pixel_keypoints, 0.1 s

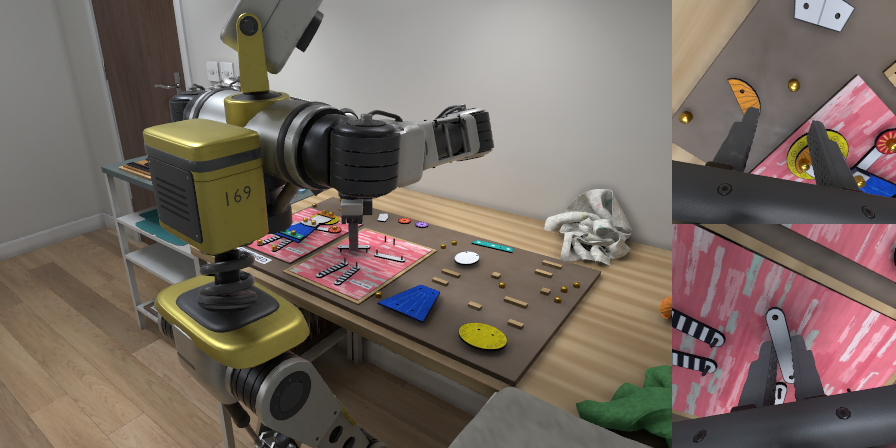R 42 46 1181, 4 92 39, 7 -40 92, 15. L 35 -78 1397, 3 92 40, -19 40 -90, 46. Base. Camera 555, -3 -92 -40

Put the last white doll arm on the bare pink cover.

R515458501516533504517526498 L510395500 B500500500
